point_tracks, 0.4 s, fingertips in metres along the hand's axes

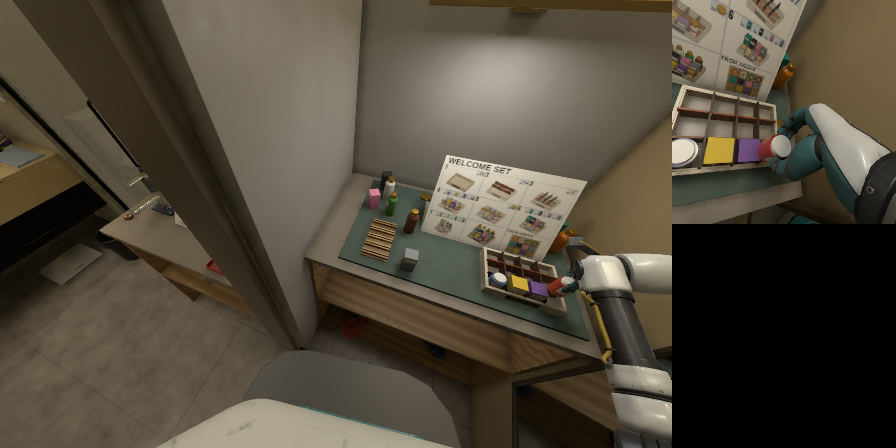R 645 162 616, -2 66 75, 76 -48 44, 37, tips 16 19 124, 24 71 125, 6 71 125, -10 43 56, -22 42 51. Base. Camera 719, 0 -66 -75
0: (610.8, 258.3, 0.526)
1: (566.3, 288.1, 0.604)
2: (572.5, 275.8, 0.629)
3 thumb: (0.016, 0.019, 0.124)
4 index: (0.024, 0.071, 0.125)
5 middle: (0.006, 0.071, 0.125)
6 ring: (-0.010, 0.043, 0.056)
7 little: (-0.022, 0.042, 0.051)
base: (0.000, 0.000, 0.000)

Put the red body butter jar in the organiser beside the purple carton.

0: (608.5, 265.6, 0.548)
1: (566.6, 291.6, 0.629)
2: (571.7, 283.2, 0.647)
3 thumb: (0.016, 0.030, 0.123)
4 index: (0.024, 0.066, 0.124)
5 middle: (0.006, 0.068, 0.124)
7 little: (-0.022, 0.041, 0.052)
